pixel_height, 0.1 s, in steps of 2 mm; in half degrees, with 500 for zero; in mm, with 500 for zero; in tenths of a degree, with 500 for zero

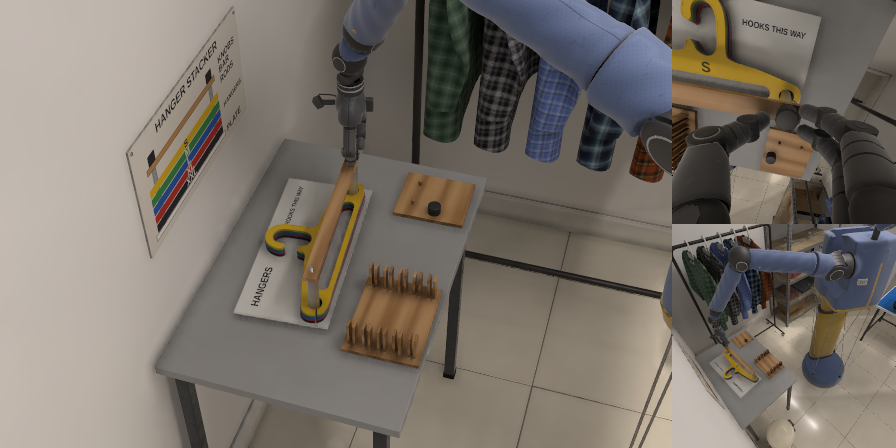R -13 1554 1801, 0 100 0, 11 0 99, 37, tips 0 -30 176, 15 29 178, -15 29 178. Base. Camera 2504, -2 71 71, 100 3 0

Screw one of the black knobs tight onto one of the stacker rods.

R352149475499447500499t500500500i500500500m500499500 B500500500
